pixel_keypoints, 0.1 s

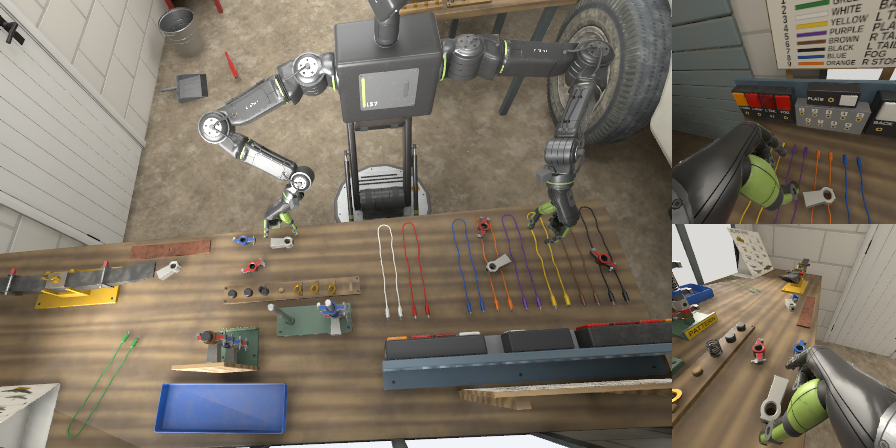R -188 34 1217, 10 81 57, -100 6 8, 63, tips 15 -7 124, 15 98 126, 7 43 74, -10 40 66, -22 39 60. L 552 25 972, -27 63 73, -61 -70 38, 24, tips 15 -20 124, 15 -74 125, 7 -43 74, -10 -41 65, -21 -40 59. Base. Camera 1167, -11 -40 -91

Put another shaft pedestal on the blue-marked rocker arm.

R437477515455519515434521514t500510502i500495501m500500499r500500500l500500499 L735468500694502502709523498t500500500m500500500r500500500l500500500 B500500500
